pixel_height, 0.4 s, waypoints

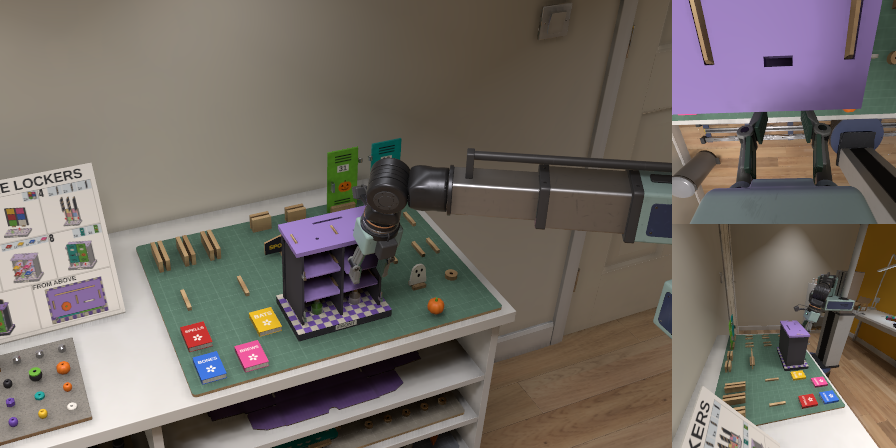R 74 954 1232, -10 97 24, 92 0 39, 44. Base. Camera 1095, 1 57 82, 100 -1 0

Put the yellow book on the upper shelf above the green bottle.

R364266142 B500501500
